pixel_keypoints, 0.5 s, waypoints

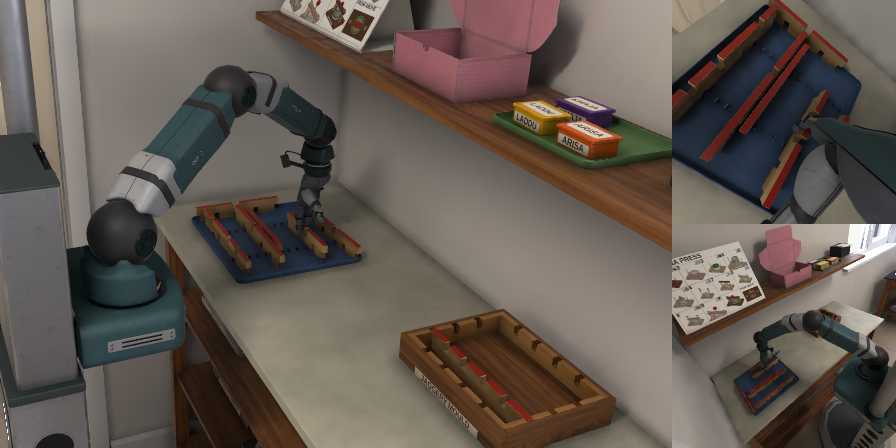R -54 18 1939, 14 97 -18, -27 21 94, 96, tips 15 -36 106, 24 129 106, 1 131 106. Base. Camera 908, 5 -90 -42

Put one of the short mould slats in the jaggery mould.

R472407486484474485472490486t500500499i491503498m509495505
